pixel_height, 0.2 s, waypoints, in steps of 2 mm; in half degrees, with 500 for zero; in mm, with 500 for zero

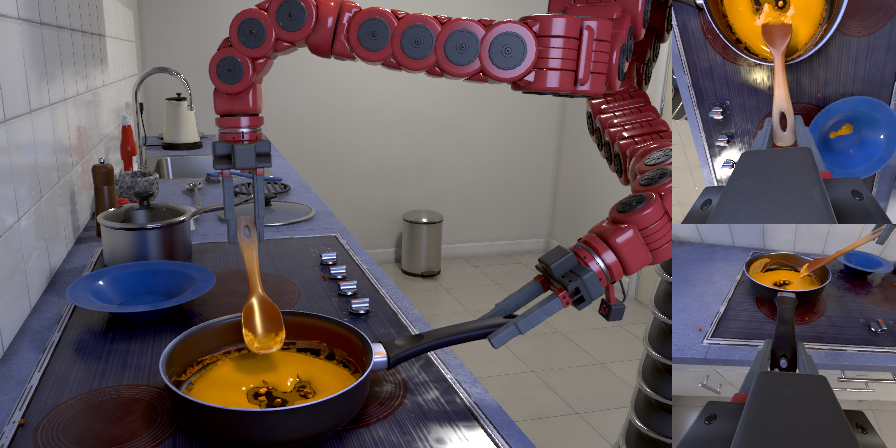R 197 337 724, -83 53 -15, -18 0 98, 33. L -133 257 883, 3 99 -10, -97 0 -26, 29. Camera 1315, 0 26 96, 100 0 0

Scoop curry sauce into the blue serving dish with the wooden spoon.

R491329489500500500495 L247248519504501501471
